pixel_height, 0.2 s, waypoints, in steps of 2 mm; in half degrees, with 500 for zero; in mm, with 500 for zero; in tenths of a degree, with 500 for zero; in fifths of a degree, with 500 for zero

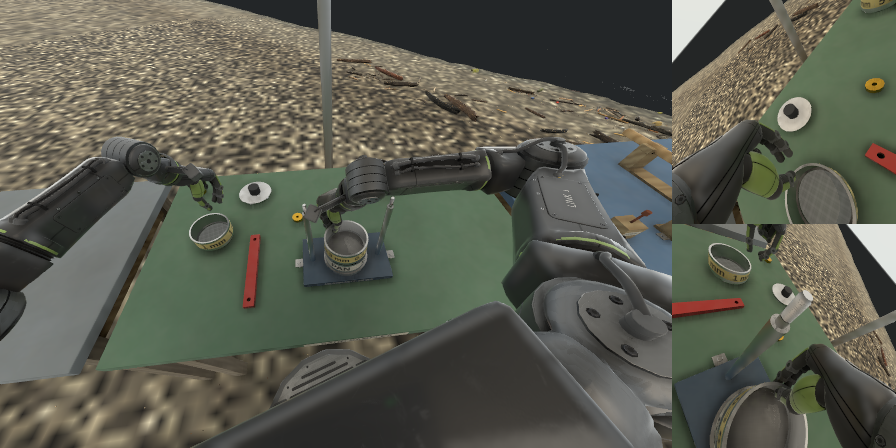R -7 461 347, 8 99 -9, -59 12 80, 0, tips 15 41 124, 24 52 126, 6 53 124, -10 43 56, -22 42 51. L -346 459 433, -3 99 -10, -23 -10 -97, 19, tips 15 -30 124, 24 -63 126, 6 -64 125, -10 -40 66, -22 -40 59. Base. Head -22 52. Camera 1290, 0 79 61, 100 0 0

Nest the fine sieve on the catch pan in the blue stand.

R332227413500500500500t507541475i494477488m498482488r500500500l501499500 L212202415500500501501t500500500i500500500m500500500r500500500l501500499 B500500500 E501500
